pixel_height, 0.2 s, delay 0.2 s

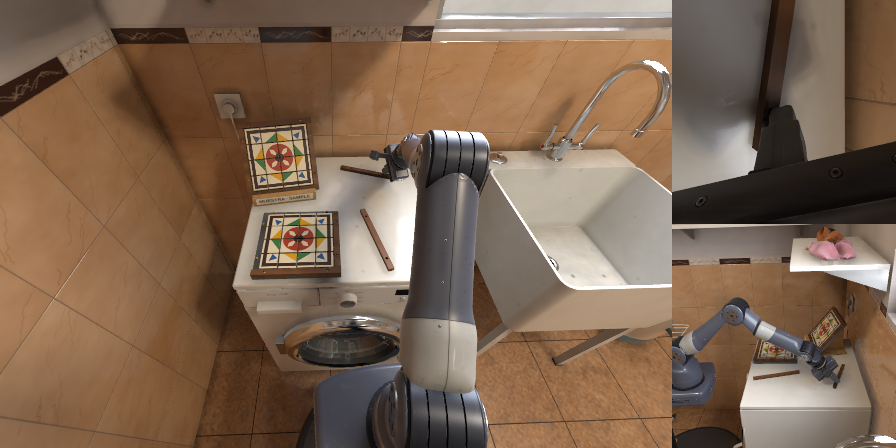R 175 594 780, -16 78 61, -20 -63 75, 0. Base. Camera 621, 0 75 66, 100 0 0

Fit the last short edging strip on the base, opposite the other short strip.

R396182021483511497500 B500500500
